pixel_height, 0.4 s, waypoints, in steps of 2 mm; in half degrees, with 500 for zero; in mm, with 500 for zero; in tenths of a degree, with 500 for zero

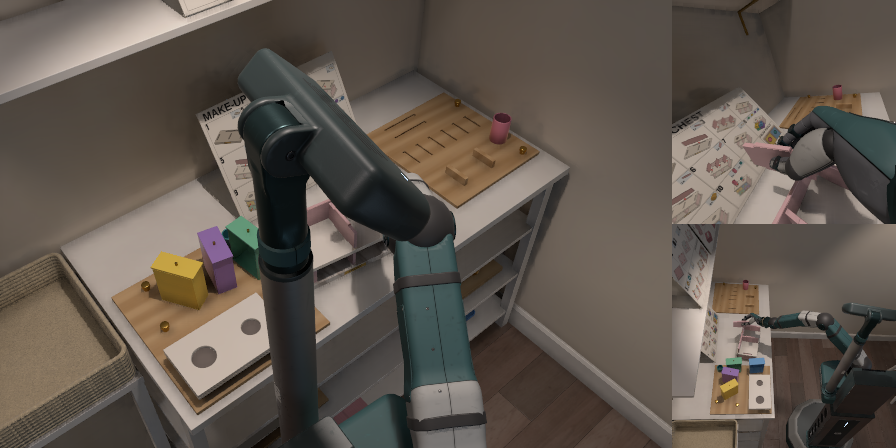R 18 975 1103, -64 55 54, 67 4 74, 3, tips 15 37 124, 21 54 125, 3 55 125. Base. Camera 1980, 0 73 69, 100 0 0

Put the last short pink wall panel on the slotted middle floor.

R342165502500500500497t500514495i499490496m501494497 B379506443
